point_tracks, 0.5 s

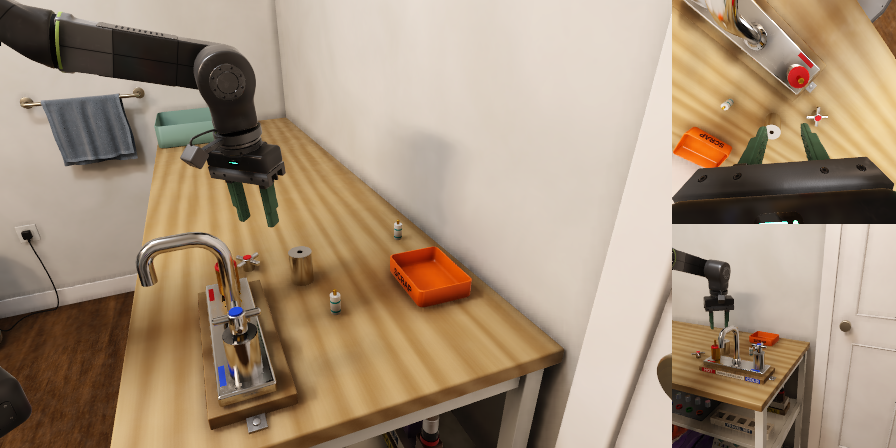R -129 -14 697, 10 83 55, -90 -16 41, 47. Camera 1262, -5 -90 -44
0: (240.4, 146.7, 0.631)
1: (273.7, 217.7, 0.683)
2: (240.4, 211.5, 0.711)

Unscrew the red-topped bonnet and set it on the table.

0: (209.5, 162.4, 0.618)
1: (219.0, 245.4, 0.640)
2: (226.2, 226.0, 0.700)
